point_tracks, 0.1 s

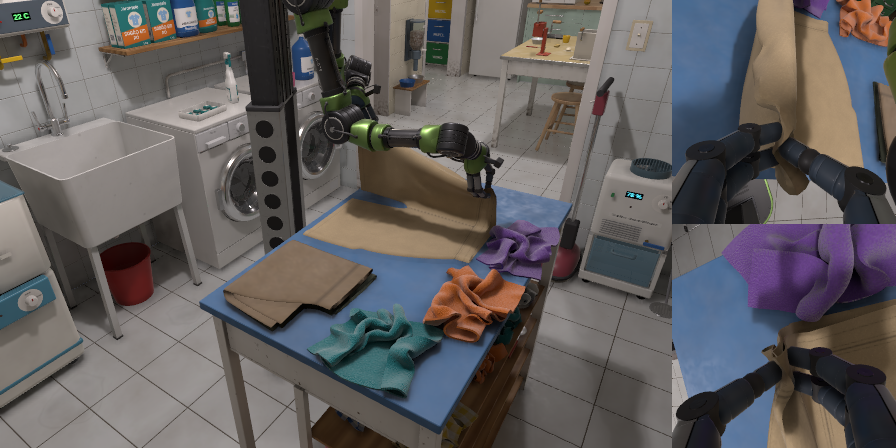R 435 -94 1417, 39 76 53, -64 63 -44, 1, tips 0 -9 141, 12 9 144, -12 10 143. L 110 -295 1567, 34 94 -2, -55 19 -81, 0, tips 0 4 140, 12 -8 145, -12 -8 144. Base. Camera 1638, -3 -86 -51
0: (475.0, 156.3, 1.354)
1: (486.6, 188.4, 1.421)
2: (482.8, 192.8, 1.412)
3: (0.000, -0.009, 0.141)
4: (0.012, 0.009, 0.144)
5: (-0.012, 0.010, 0.143)
10: (356.3, 96.3, 1.570)
11: (367.5, 131.3, 1.559)
12: (370.6, 131.1, 1.575)
13: (0.000, 0.004, 0.140)
14: (0.012, -0.008, 0.145)
15: (-0.012, -0.008, 0.144)
base: (0.000, 0.000, 0.000)

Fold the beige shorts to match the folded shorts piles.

0: (475.3, 156.0, 1.356)
1: (486.8, 188.1, 1.423)
2: (483.3, 192.3, 1.414)
3: (0.000, 0.013, 0.128)
4: (0.012, -0.008, 0.136)
5: (-0.012, -0.009, 0.135)
10: (356.9, 95.9, 1.572)
11: (368.2, 130.8, 1.561)
12: (371.3, 130.6, 1.577)
13: (0.000, -0.015, 0.128)
14: (0.012, 0.013, 0.134)
15: (-0.012, 0.011, 0.134)
base: (0.000, -0.001, 0.000)
